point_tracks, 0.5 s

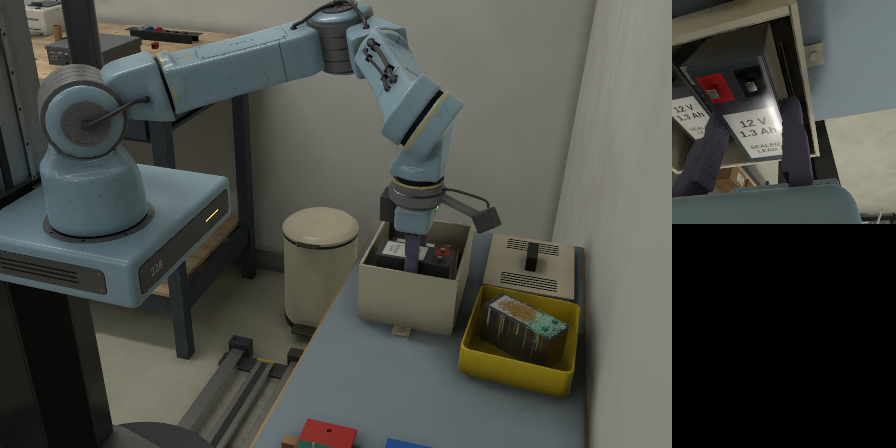R 99 48 878, -1 89 46, -31 44 -84, 42. Camera 544, 1 -88 -47
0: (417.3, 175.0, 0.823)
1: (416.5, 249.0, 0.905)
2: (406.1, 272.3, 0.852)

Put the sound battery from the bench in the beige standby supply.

0: (415.8, 197.7, 0.838)
1: (413.1, 269.8, 0.917)
2: (405.0, 290.5, 0.872)
